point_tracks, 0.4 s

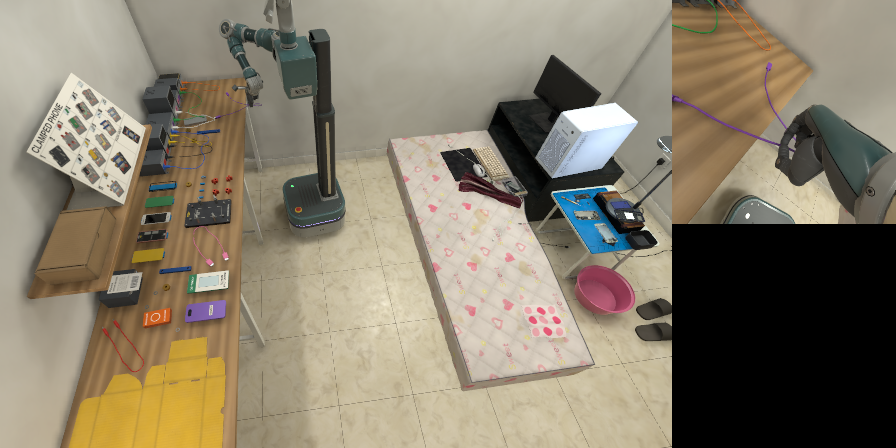R -498 -687 2110, -12 63 76, -33 -75 57, 0, tips 17 39 106, 19 52 108, 7 45 63, -10 43 56, -22 42 51. Base. Camera 1305, -1 -60 -80
0: (248.0, 85.7, 2.018)
1: (249.7, 105.7, 2.104)
2: (249.0, 103.8, 2.115)
3: (0.017, 0.039, 0.106)
4: (0.019, 0.052, 0.108)
5: (0.007, 0.045, 0.063)
6: (-0.010, 0.043, 0.056)
7: (-0.022, 0.042, 0.051)
base: (0.000, 0.000, 0.000)

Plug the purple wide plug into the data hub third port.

0: (250.9, 86.4, 2.054)
1: (252.8, 106.2, 2.140)
2: (251.8, 104.3, 2.151)
3: (0.018, 0.044, 0.105)
4: (0.020, 0.046, 0.105)
5: (0.007, 0.045, 0.064)
6: (-0.010, 0.042, 0.056)
7: (-0.021, 0.041, 0.051)
